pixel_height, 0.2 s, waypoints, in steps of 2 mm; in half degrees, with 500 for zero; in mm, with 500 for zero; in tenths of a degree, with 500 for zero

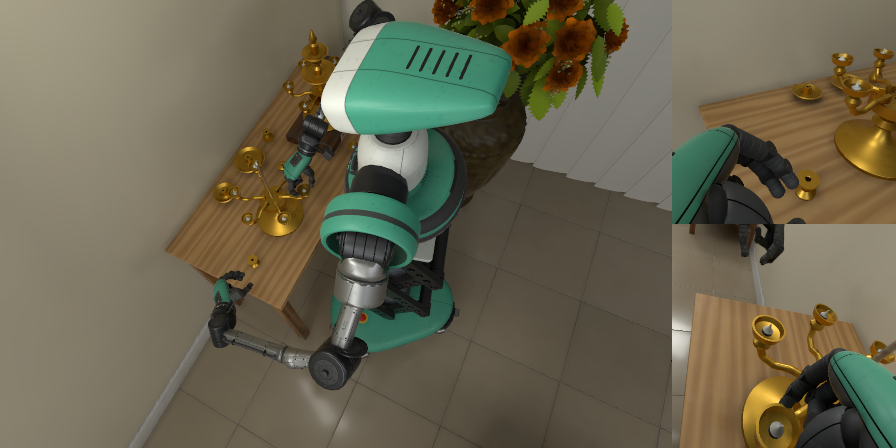R -205 1126 691, 10 99 -14, -85 1 -53, 23, tips 15 21 124, 15 73 125, 6 45 64, -10 42 58, -22 41 53. L -383 1164 397, 41 75 52, 75 5 -65, 24, tips 14 -27 124, 24 -66 125, 7 -66 125, -10 -40 66, -22 -40 60. Base. Camera 2022, -8 89 44, 100 9 0

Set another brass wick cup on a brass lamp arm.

R303188448500500500485t500504500i501497500m500500500r500499500l500500500 L244280429500500500501t500500500i500499500r500500500l500500500 B500500500
